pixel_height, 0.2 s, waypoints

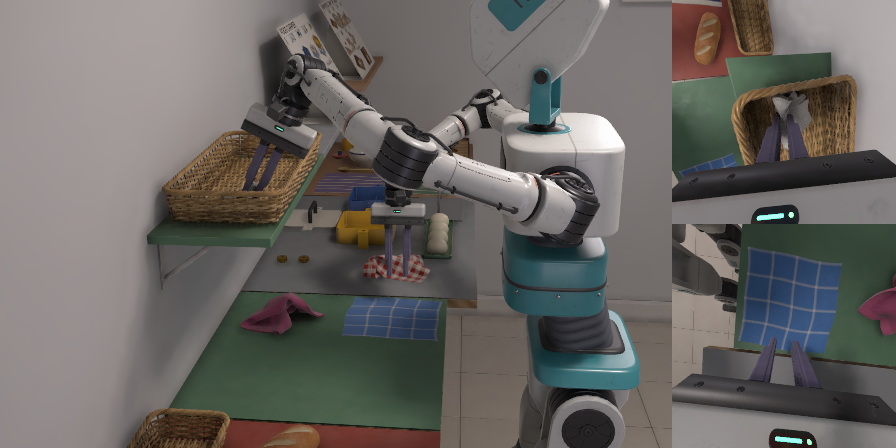R 132 806 1979, -2 98 -17, -99 1 16, 28. L -175 480 1572, -44 90 6, -89 -45 12, 11. Base. Camera 892, -1 33 95, 100 2 0

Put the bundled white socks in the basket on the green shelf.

R396270086 L249194414500500499527 B500500500
